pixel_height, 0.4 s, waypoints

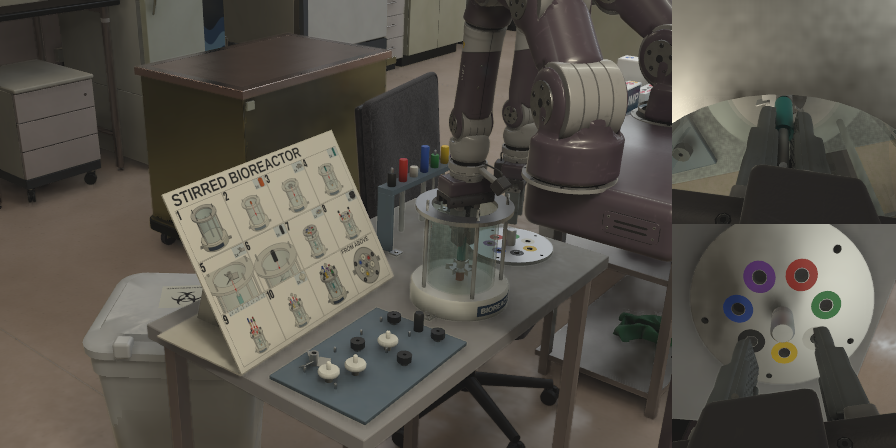R 382 702 1678, 0 100 0, 39 0 92, 45. L 239 655 1448, 0 100 0, 92 0 39, 14. Base. Camera 782, 0 40 92, 100 0 0

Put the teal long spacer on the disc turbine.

R512212080500500500500 L462236128500500500515 B500500500
